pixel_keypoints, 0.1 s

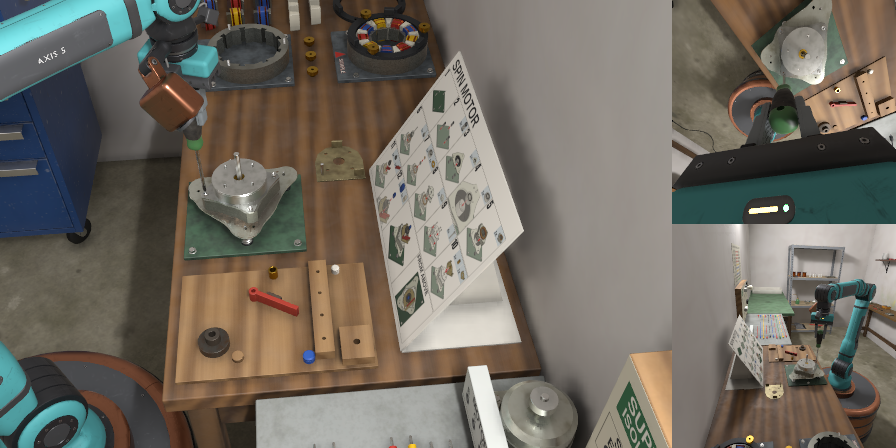R -234 -175 1208, 1 69 73, 97 18 -19, 31. Camera 1801, -1 -69 -73

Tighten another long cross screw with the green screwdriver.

R341240500342340492367332507
